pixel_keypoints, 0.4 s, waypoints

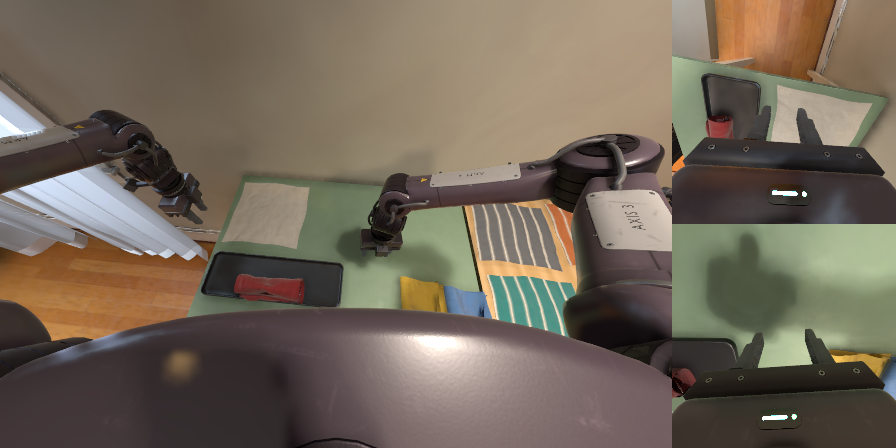R 124 91 713, -1 49 87, 100 0 0, 60. L -405 -30 667, 0 49 87, 0 -87 49, 37. Base. Head 0 60. Camera 1508, 0 -49 -87

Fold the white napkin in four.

R544516498526541499548541498 L340447499367473499361497500 E500499
